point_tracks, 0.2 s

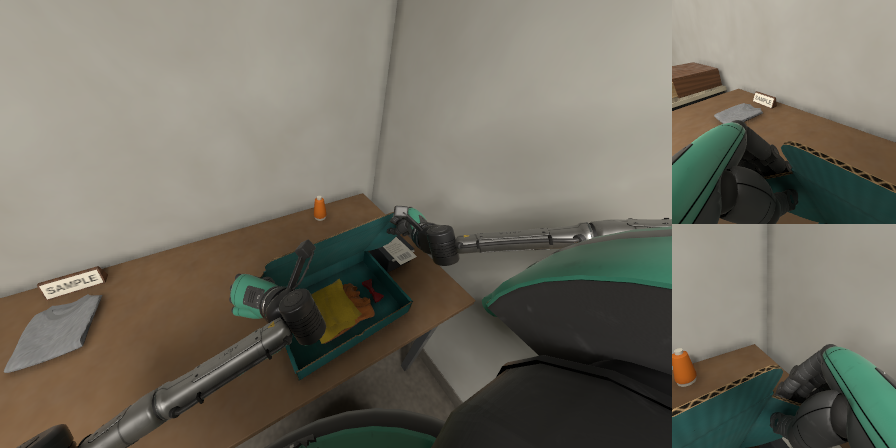R 161 12 657, -44 29 85, 46 -74 49, 3, tips 13 39 124, 21 55 125, 4 57 126, -14 62 123, -28 53 109. L -176 137 518, -14 18 97, 97 22 10, 3, tips 13 -38 124, 21 -53 126, 4 -58 126, -13 -65 122, -27 -51 109. Base. Head -26 41. Camera 688, 0 -75 -66
0: (421.7, 213.7, 0.555)
1: (388.7, 229.8, 0.651)
2: (391.3, 224.1, 0.662)
3: (0.013, 0.039, 0.124)
4: (0.021, 0.055, 0.125)
5: (0.004, 0.057, 0.126)
6: (-0.014, 0.062, 0.123)
7: (-0.028, 0.053, 0.109)
10: (246.5, 287.2, 0.401)
11: (263.9, 283.2, 0.519)
12: (254.0, 281.3, 0.516)
13: (0.013, -0.038, 0.124)
14: (0.021, -0.053, 0.126)
15: (0.004, -0.058, 0.126)
16: (-0.013, -0.065, 0.122)
17: (-0.027, -0.051, 0.109)
base: (0.000, 0.000, 0.000)
head: (-0.449, 0.719)

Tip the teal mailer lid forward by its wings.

0: (421.2, 216.4, 0.554)
1: (388.1, 231.6, 0.650)
2: (390.4, 226.4, 0.660)
3: (0.014, 0.040, 0.124)
4: (0.021, 0.054, 0.125)
5: (0.004, 0.054, 0.124)
6: (-0.013, 0.057, 0.121)
7: (-0.027, 0.054, 0.109)
10: (249.4, 289.3, 0.402)
11: (265.8, 284.2, 0.520)
12: (257.0, 282.3, 0.518)
13: (0.014, -0.038, 0.124)
14: (0.021, -0.052, 0.125)
15: (0.004, -0.055, 0.125)
16: (-0.012, -0.064, 0.122)
